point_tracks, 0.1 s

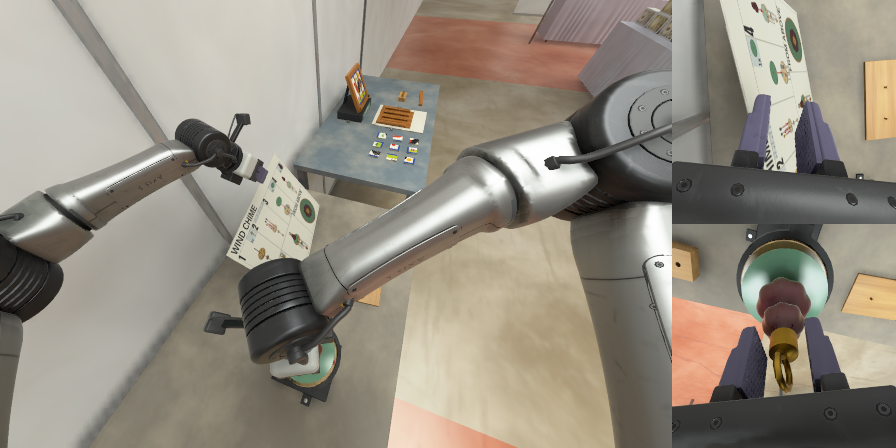R -52 187 353, 0 61 79, -12 -79 61, 35. L -213 -135 602, 25 12 96, 89 37 -28, 25. Base. Camera 749, 0 -61 -79
0: (290.1, 321.7, 0.257)
1: (302.5, 361.9, 0.336)
2: (301.4, 323.1, 0.369)
10: (223.3, 154.0, 0.487)
11: (262.5, 175.2, 0.596)
12: (249.4, 170.2, 0.609)
base: (0.000, 0.000, 0.000)

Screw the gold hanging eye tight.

0: (289.8, 321.4, 0.258)
1: (311.0, 358.1, 0.339)
2: (293.5, 326.1, 0.367)
10: (223.2, 154.1, 0.487)
11: (262.4, 175.4, 0.596)
12: (249.4, 170.4, 0.609)
